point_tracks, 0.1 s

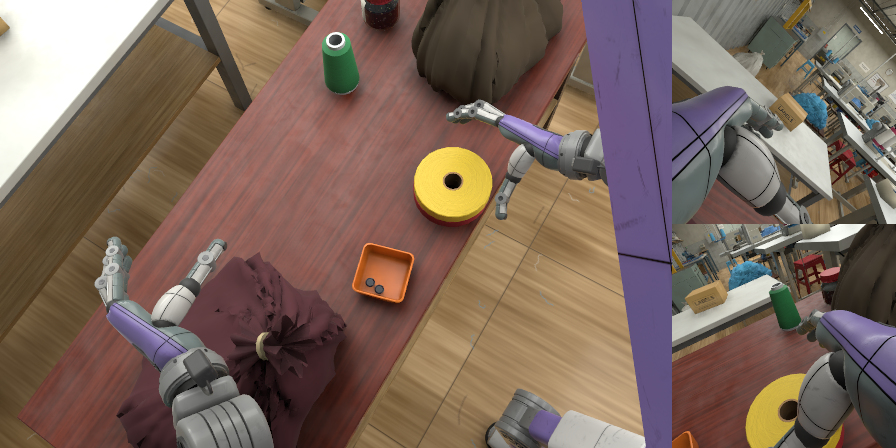R 195 -80 913, -69 48 55, -34 -88 34, 96, tips 14 -35 107, 21 130 107, 4 131 108, -13 130 104. L -184 28 673, 10 -82 57, 98 -1 -19, 96, tips 15 12 123, 21 -106 124, 4 -106 125, -13 -107 122. Camera 941, -11 -35 -93
0: (539.7, 121.6, 0.847)
1: (485.2, 202.7, 0.893)
2: (452.3, 135.2, 0.932)
3: (0.014, -0.035, 0.107)
4: (0.021, 0.130, 0.107)
5: (0.004, 0.131, 0.108)
6: (-0.013, 0.130, 0.104)
10: (132.3, 353.2, 0.605)
11: (215.0, 248.7, 0.662)
12: (115.0, 249.3, 0.684)
13: (0.015, 0.012, 0.123)
14: (0.021, -0.106, 0.124)
15: (0.004, -0.106, 0.125)
16: (-0.013, -0.107, 0.122)

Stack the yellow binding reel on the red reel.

0: (563.2, 102.6, 0.815)
1: (503.0, 186.6, 0.859)
2: (468.8, 116.6, 0.897)
3: (0.014, -0.036, 0.106)
4: (0.021, 0.130, 0.108)
6: (-0.013, 0.131, 0.104)
10: (132.4, 353.3, 0.605)
11: (215.1, 248.8, 0.662)
12: (115.1, 249.5, 0.684)
